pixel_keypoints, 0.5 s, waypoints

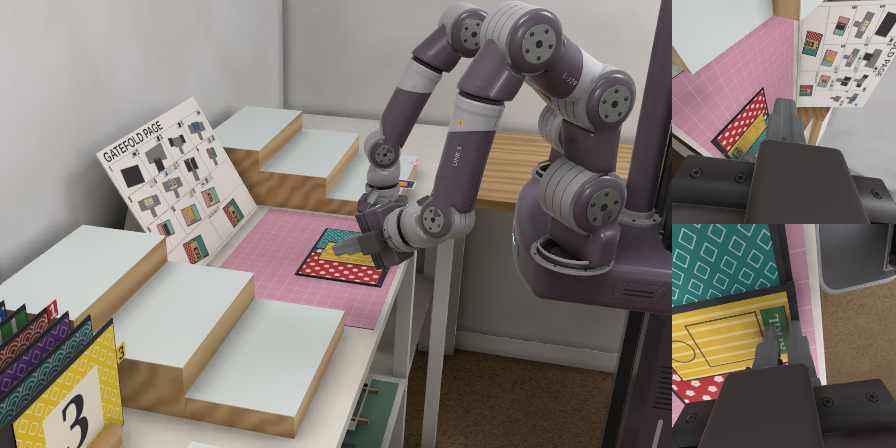R 100 59 1550, 5 92 40, 96 6 -26, 12. L 12 40 1261, -68 22 70, -37 -93 -7, 0. Base. Camera 713, 2 -91 -41

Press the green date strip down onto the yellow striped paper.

R547457498538536499556538497 L558511500 B501500500
